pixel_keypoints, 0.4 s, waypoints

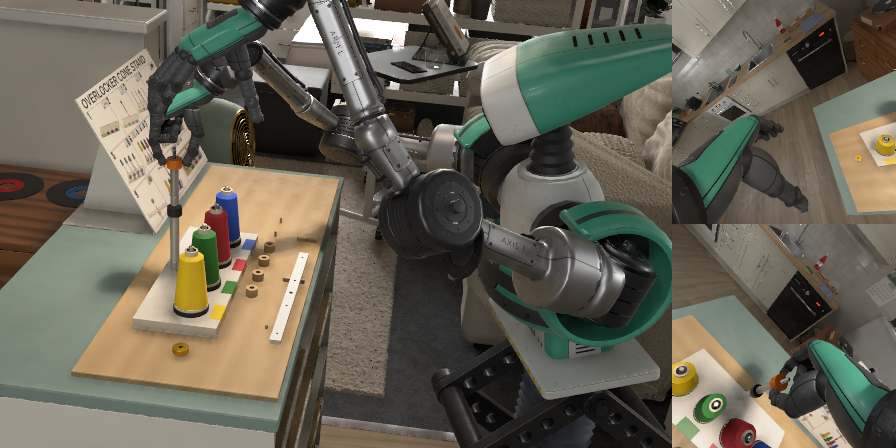R -271 -111 1417, -9 89 44, -99 -2 -16, 14, tips 19 26 124, 15 66 126, 6 45 70, -10 42 62, -22 41 56. L -157 -137 1038, -8 90 43, 99 1 17, 96, tips 15 12 123, 21 -106 124, 4 -106 125, -13 -107 122, -28 -104 102. Base. Camera 1627, 8 -90 -43

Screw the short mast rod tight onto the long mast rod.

R339298500347401500330400500t481506500i517494500m500500499r500500500l500500500 L374186500 B500500500
